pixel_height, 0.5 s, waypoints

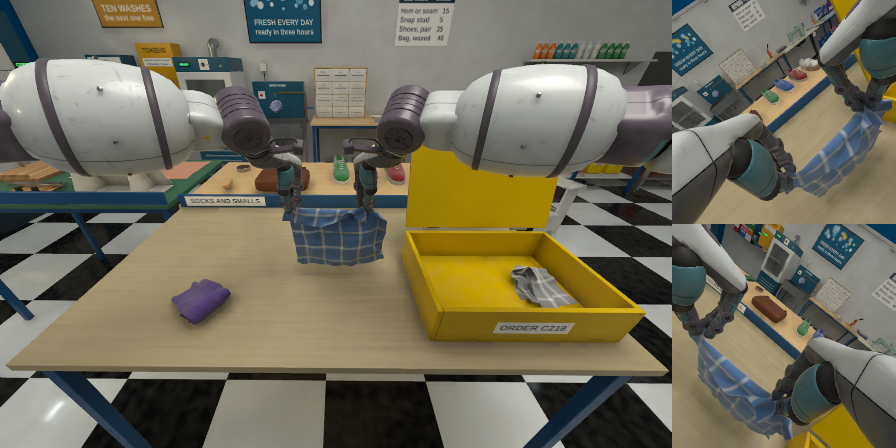R 76 292 579, 1 100 5, -19 -5 98, 0, tips 19 46 154, 34 60 154, 8 62 154. L -116 295 578, 0 100 4, -20 4 -98, 0, tips 21 -47 154, 35 -63 154, 9 -61 155. Base. Head 0 32. Camera 519, 0 52 85, 100 0 0

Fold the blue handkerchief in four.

R365244141505503501500t505526490i497489495m500489493 L288245139506496499500t503474490i496511495m498512493 B500500500 E500500
